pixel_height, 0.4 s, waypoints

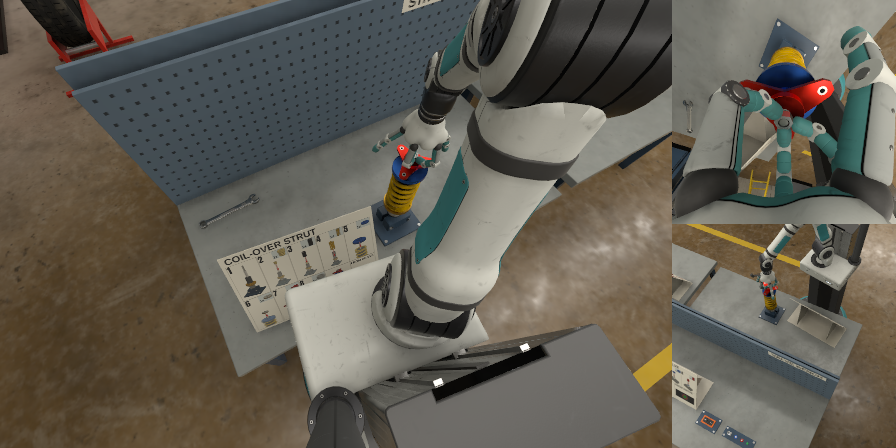R 201 631 503, -2 100 3, 5 3 -100, 16, tips 0 -16 132, 89 -29 145, 10 13 132, -9 13 132, -94 -31 143. Base. Head -19 64. Camera 982, 0 90 44, 100 0 0

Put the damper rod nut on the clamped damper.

R413157351500473500503t500499500i500500500m501501500r499502500l500500500 B500500500
